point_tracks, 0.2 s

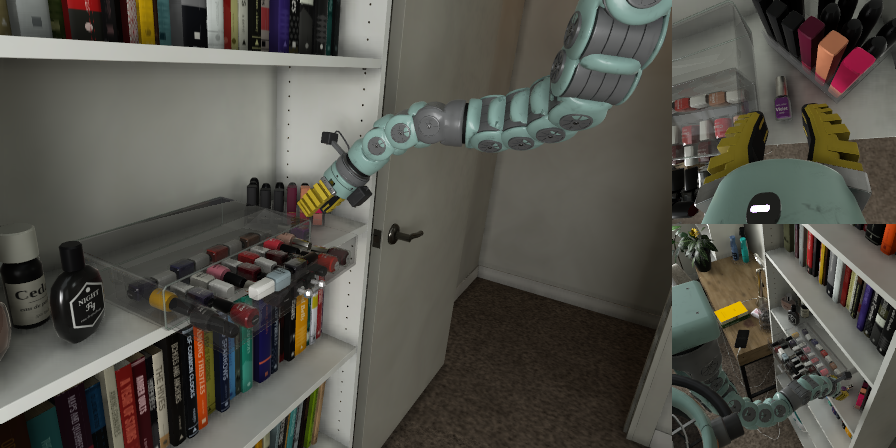R -38 -35 903, -64 59 49, 52 -14 84, 40. Camera 348, 6 -94 -34
0: (356.2, 164.9, 0.843)
1: (306.6, 206.7, 0.877)
2: (323.7, 203.3, 0.928)

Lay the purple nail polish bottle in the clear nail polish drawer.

0: (343.0, 176.1, 0.859)
1: (294.6, 216.5, 0.895)
2: (314.2, 212.3, 0.948)
